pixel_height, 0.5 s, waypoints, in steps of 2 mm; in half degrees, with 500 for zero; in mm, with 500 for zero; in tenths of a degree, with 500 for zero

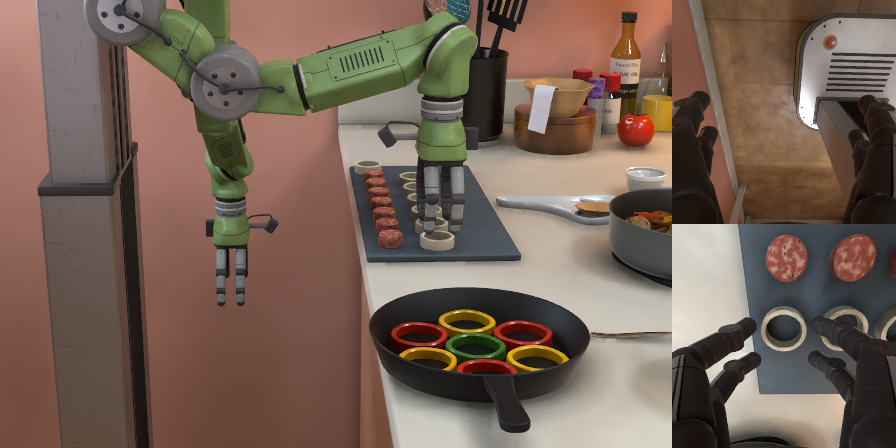R 151 486 1516, 0 100 0, -6 0 100, 47, tips 19 -31 146, 18 31 147, -18 31 147, -18 -31 147. L -201 777 1987, 0 100 0, 4 0 -100, 126, tips 18 74 147, 18 -74 147, -18 -74 147, -18 74 147. Base. Camera 1455, 0 31 95, 100 0 0

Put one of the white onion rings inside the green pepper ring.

R436232473500500500501t500500500i500500500m500500500r500499500 L232284339 B500500500
